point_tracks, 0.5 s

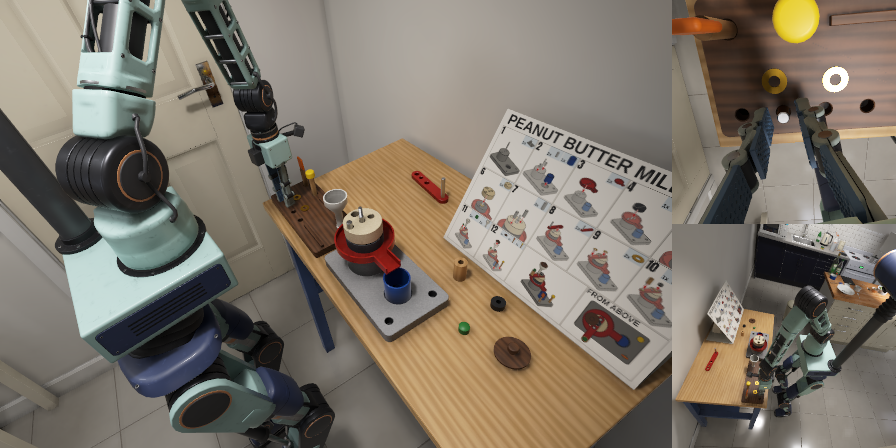R -137 -74 1004, 15 73 67, 64 44 -63, 26. Base. Camera 640, -16 -73 -67
0: (272.1, 157.3, 0.924)
1: (279.2, 192.0, 1.019)
2: (288.8, 198.7, 0.990)
base: (0.000, 0.000, 0.000)

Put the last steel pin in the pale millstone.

0: (272.1, 157.8, 0.925)
1: (281.0, 193.7, 1.014)
2: (287.0, 197.7, 0.997)
